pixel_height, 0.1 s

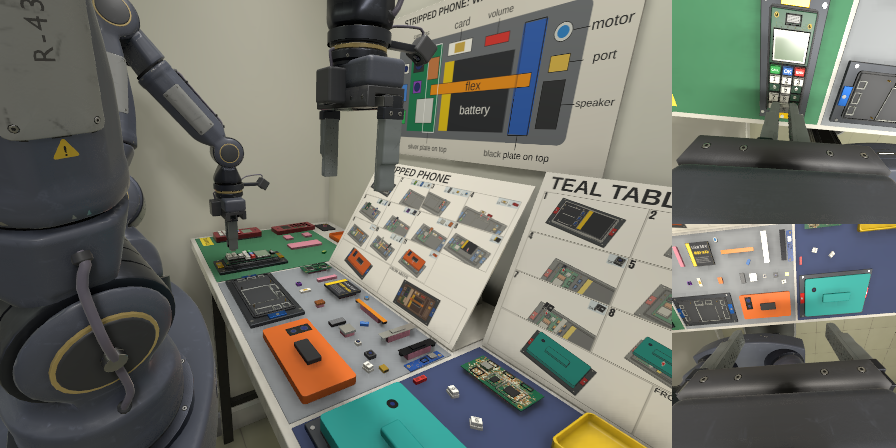R 23 53 412, 0 100 0, 50 0 -87, 110. L -251 286 799, 0 100 0, 51 1 -86, 12. Base. Camera 348, 1 28 96, 100 -3 0

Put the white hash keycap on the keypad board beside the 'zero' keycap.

R353172295500500500500 L230248053500502500497 B500500500
